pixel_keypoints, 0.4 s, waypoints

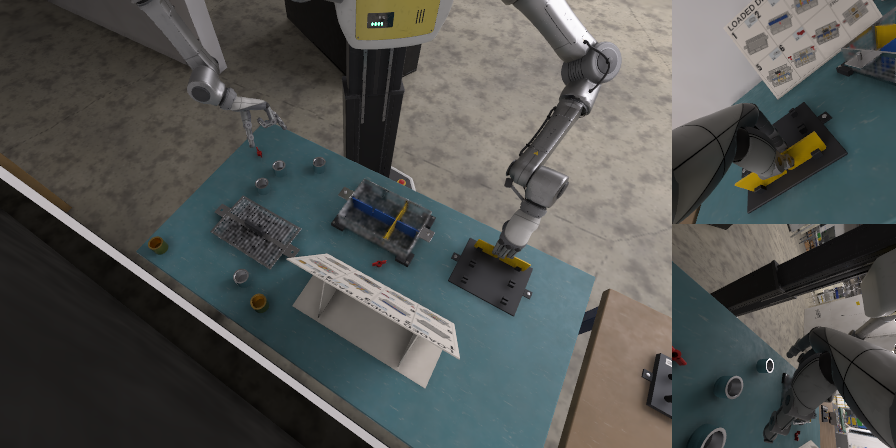R -221 -288 1124, 35 80 49, 82 -52 26, 74, tips 9 -10 133, 17 112 134, 6 47 80, -11 43 72. L 479 76 1036, -2 54 84, 54 -70 46, 0, tips 18 -45 134, 19 -57 135, 6 -47 76, -11 -44 68. Base. Camera 1843, -3 -49 -87

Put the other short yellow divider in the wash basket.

R414313503420375504442358501t501507501i499489502m500500501r500500500 L678502490t504468483i505531482m501500495r500500495 B500500500
